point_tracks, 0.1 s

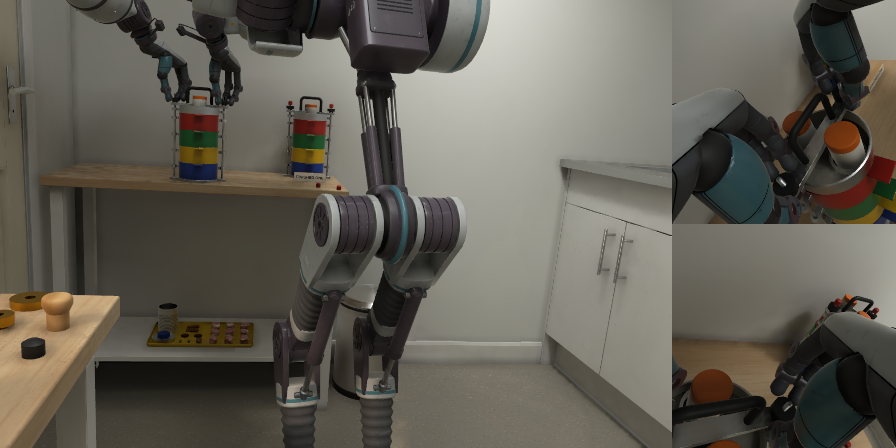R -351 -391 1708, -12 95 28, 46 -19 87, 27, tips 21 35 153, 34 81 154, 9 83 155. L -496 -395 1680, 3 98 21, -45 20 -87, 26, tips 21 -36 153, 34 -82 154, 8 -82 154. Base. Camera 1023, 7 -98 -20
0: (224.9, 58.0, 1.675)
1: (217.5, 97.8, 1.688)
2: (227.1, 97.9, 1.728)
3: (0.021, 0.035, 0.153)
4: (0.034, 0.081, 0.154)
5: (0.009, 0.083, 0.155)
10: (169.7, 53.6, 1.655)
11: (168.0, 94.3, 1.660)
12: (178.6, 94.4, 1.699)
13: (0.021, -0.036, 0.153)
14: (0.034, -0.082, 0.154)
15: (0.008, -0.082, 0.154)
base: (0.000, 0.000, 0.000)

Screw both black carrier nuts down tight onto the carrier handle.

0: (225.1, 58.1, 1.675)
1: (217.8, 97.9, 1.687)
2: (226.8, 97.9, 1.729)
3: (0.021, 0.034, 0.153)
4: (0.034, 0.082, 0.154)
10: (169.6, 53.8, 1.655)
11: (167.7, 94.5, 1.658)
12: (178.4, 94.6, 1.701)
13: (0.021, -0.034, 0.153)
14: (0.034, -0.081, 0.154)
